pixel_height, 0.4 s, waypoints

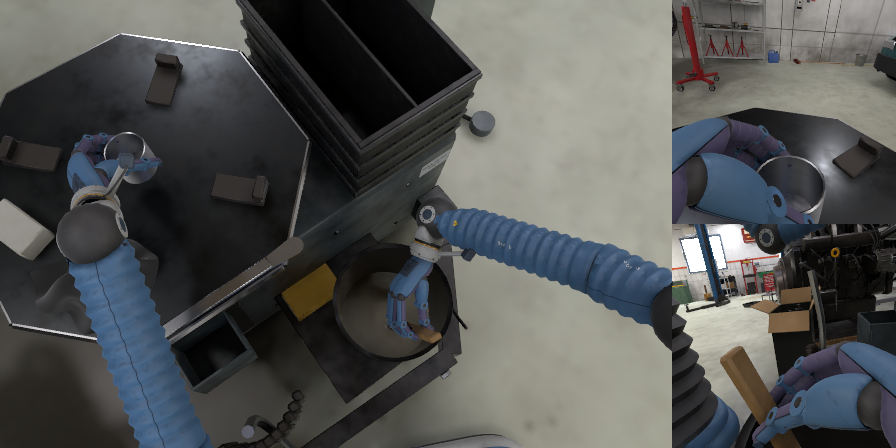R 193 1132 181, 26 59 -77, -89 -16 -43, 23, tips 15 26 145, 22 64 143, 5 63 143, -10 60 138. L -339 825 428, 32 68 65, 90 0 -44, 69, tips 15 -1 146, 23 -84 143, 6 -86 143, -10 -83 138. Camera 1405, 1 94 34, 100 -1 0

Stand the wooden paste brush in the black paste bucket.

R418331233501500500485t503539494i497475490m501487495r500495498 L140164534500499501485t501468501i497526494m500518496r500507499
